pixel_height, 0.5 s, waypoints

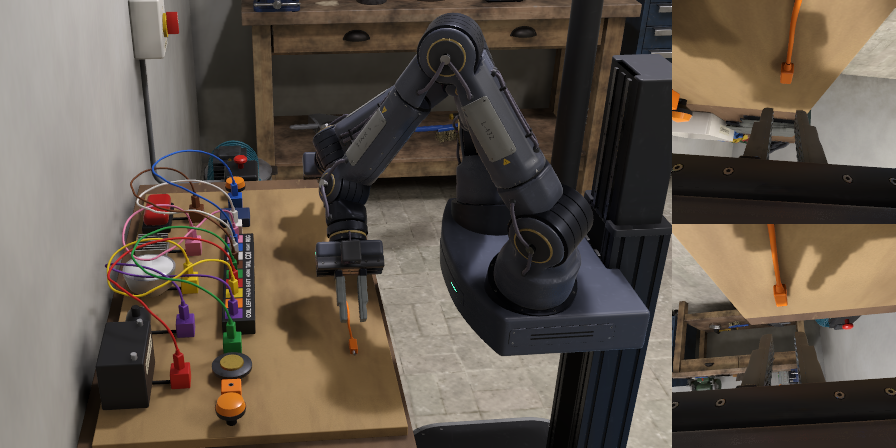R -16 832 1716, -7 65 76, -100 0 -8, 21. L 31 832 1203, 7 65 -76, 100 0 9, 21. Camera 913, 0 48 88, 100 0 0

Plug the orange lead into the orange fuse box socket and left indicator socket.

R326196037500499500500 L351336037500500500500
